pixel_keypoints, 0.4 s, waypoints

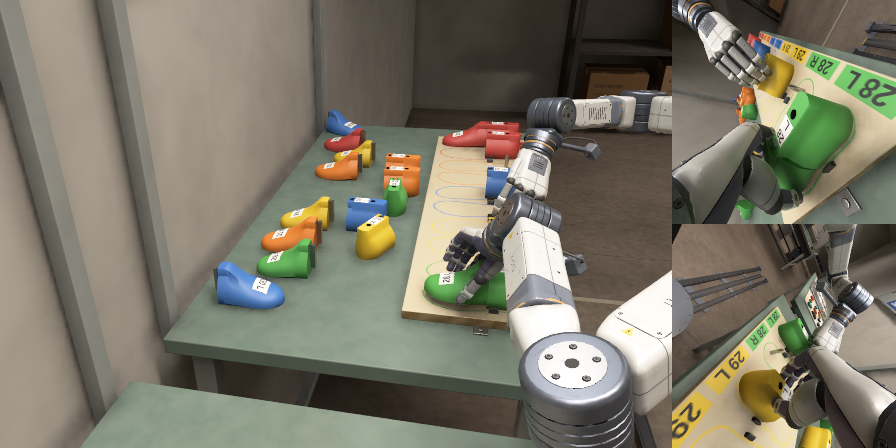R 342 -4 1145, -38 80 46, -17 43 -89, 21, tips 15 31 123, 21 67 125, 4 67 125, -13 62 121, -28 64 110. L 220 105 1014, -44 74 50, -23 45 -86, 65, tips 15 -9 124, 21 -89 126, 4 -88 125, -13 -82 121, -28 -83 109. Base. Camera 585, -2 -89 -45

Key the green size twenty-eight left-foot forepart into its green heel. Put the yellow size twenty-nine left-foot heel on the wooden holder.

R707418500673491494675500506t503531486i499480493m500489495r501496499l500500500 L666519503625611510627578497t502464493i499523498m501515498r500500500l500500500 B500500500
